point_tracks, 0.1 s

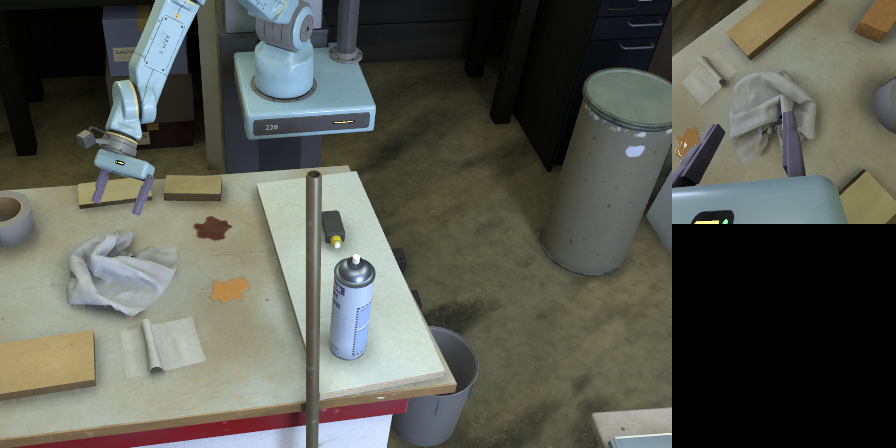R -442 -50 1547, -29 95 -14, -95 -27 18, 72. Base. Camera 2034, 6 -74 -67
0: (120.5, 136.6, 1.564)
1: (121.4, 202.6, 1.539)
2: (77.5, 189.7, 1.555)
base: (0.000, 0.000, 0.000)

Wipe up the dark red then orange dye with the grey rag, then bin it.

0: (126.2, 149.9, 1.550)
1: (124.2, 217.0, 1.525)
2: (81.9, 202.4, 1.547)
